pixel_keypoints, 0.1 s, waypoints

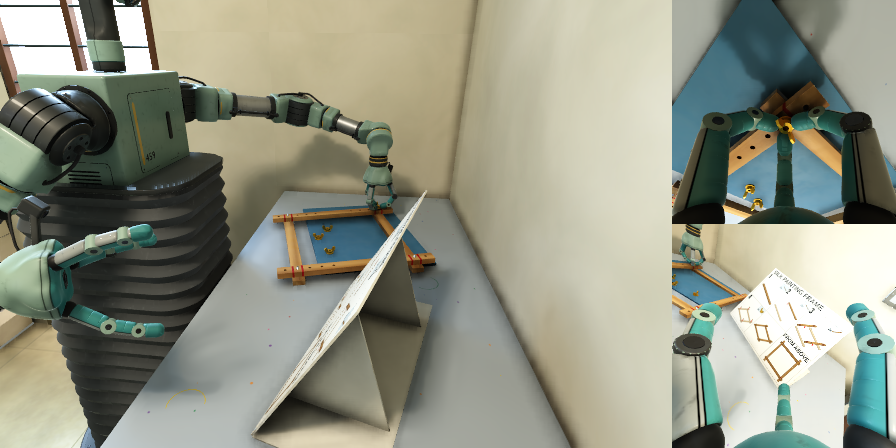R -249 58 493, 91 -9 41, 41 41 -81, 142, tips 0 -82 147, 71 41 147, -71 41 147. L 138 -54 1264, 1 91 41, 100 1 -5, 15, tips 0 18 133, 12 -7 132, -12 -6 133. Base. Camera 500, 1 -91 -41

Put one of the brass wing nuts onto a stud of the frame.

R200585500 L541424503542476497537474506t500493495i492506494m507505496 B500500500
